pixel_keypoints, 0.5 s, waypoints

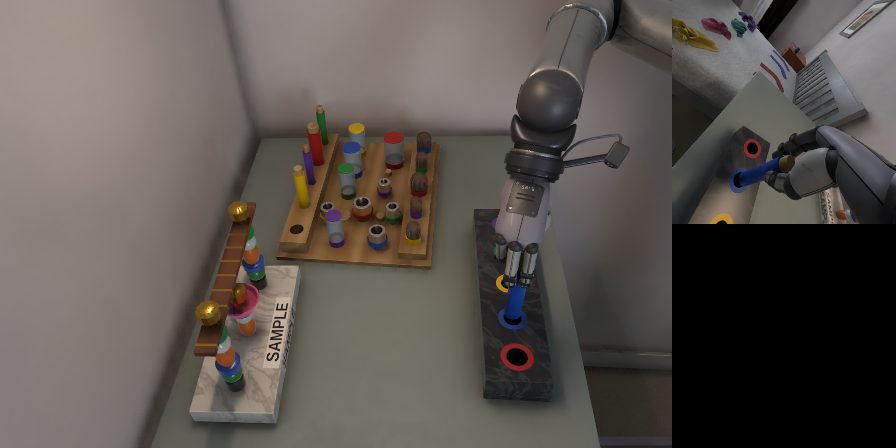R 225 56 706, 9 73 67, -43 64 -64, 14, tips 13 26 104, 20 53 105, 5 54 105, -8 36 46. Base. Camera 687, -10 -72 -68

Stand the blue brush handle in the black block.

R697463519685568507681584520t500510497i499495499m501495498r500500500
